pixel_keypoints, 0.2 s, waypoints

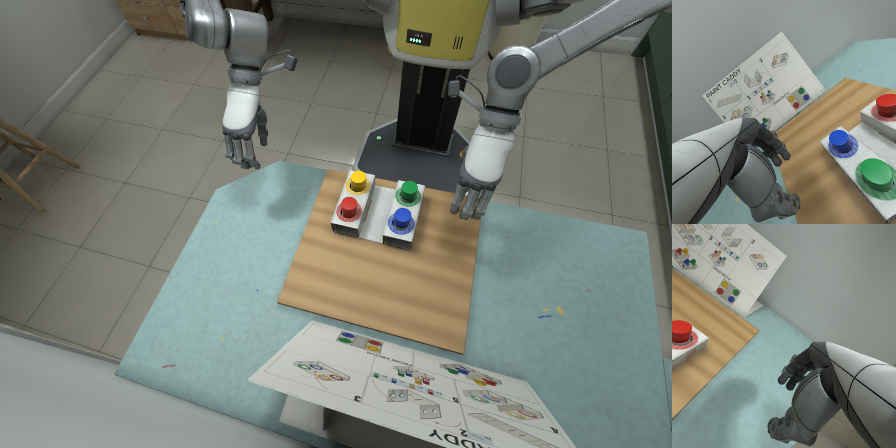R -172 -160 809, 7 50 86, -31 83 -46, 48, tips 13 19 134, 25 83 136, 7 83 136, -11 83 131. L 249 -55 716, 7 50 86, 33 -83 46, 48, tips 13 -19 134, 25 -83 136, 6 -83 135, -11 -83 131. Base. Camera 1524, -7 -50 -86

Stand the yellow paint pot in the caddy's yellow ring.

R406329501427376499416406503t500500500i501499500m500499500r500500500 L649400491635440492630482492t500500500i500500500m500500500r500500500 B499500500
